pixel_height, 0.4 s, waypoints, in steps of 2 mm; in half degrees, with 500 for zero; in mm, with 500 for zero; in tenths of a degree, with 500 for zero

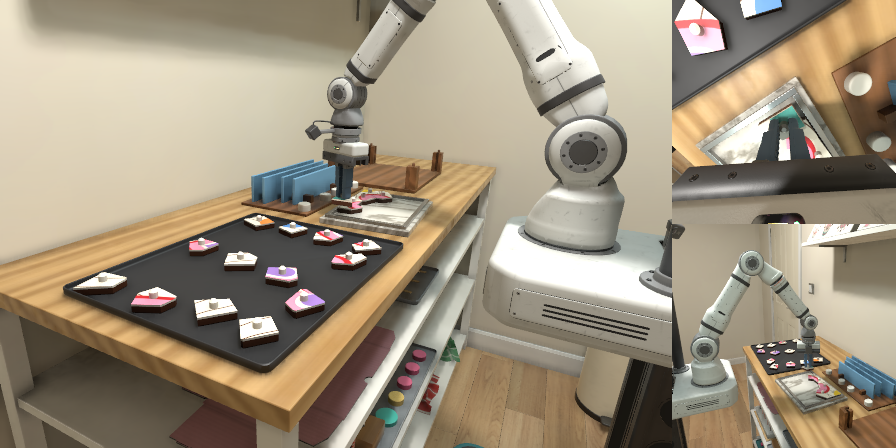R 27 248 993, 0 100 0, -62 0 78, 11. Base. Camera 1200, 1 31 95, 100 -4 0

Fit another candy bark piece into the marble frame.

R343192475500497500489 B500500500
